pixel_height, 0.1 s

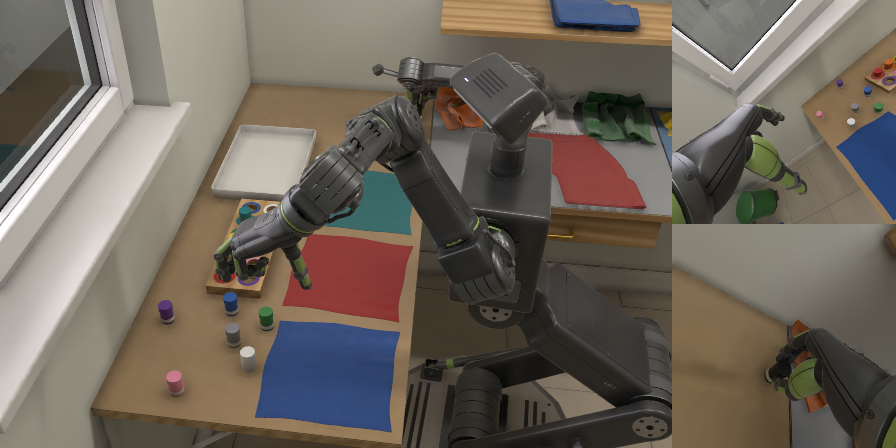R 226 1101 1937, 5 99 13, 40 -14 91, 22, tips 15 29 124, 24 65 125, 7 66 125, -10 40 60, -21 40 54. L -109 748 824, 0 100 0, 97 0 -23, 96, tips 15 12 123, 23 -106 124, 6 -106 125, -10 -40 66, -22 -39 60. Base. Camera 1141, -1 62 78, 100 1 0

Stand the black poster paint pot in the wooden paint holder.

R416106042500500500485t501514495i499493498m500492497r500501497l500500498 L265275394500500500500t500500500i500500500m500500500r500500500l500500500 B500500500
